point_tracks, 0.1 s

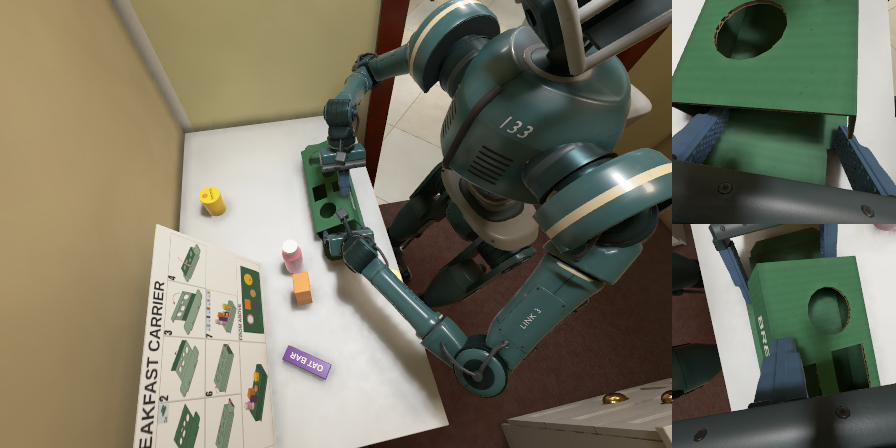R 22 -91 848, 7 80 60, -98 17 -11, 0. L 25 23 881, -14 -23 96, 98 -16 10, 98. Base. Camera 791, 1 -50 -86
0: (340.9, 147.9, 0.777)
1: (346.8, 188.9, 0.849)
2: (339.7, 190.0, 0.847)
10: (351.9, 243.6, 0.766)
11: (364.0, 228.0, 0.888)
12: (323.4, 234.6, 0.875)
base: (0.000, 0.000, 0.000)

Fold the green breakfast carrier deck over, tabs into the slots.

0: (342.2, 150.0, 0.785)
1: (347.9, 190.3, 0.858)
2: (340.8, 191.4, 0.856)
10: (353.2, 244.8, 0.774)
11: (364.5, 229.9, 0.897)
12: (325.5, 236.7, 0.885)
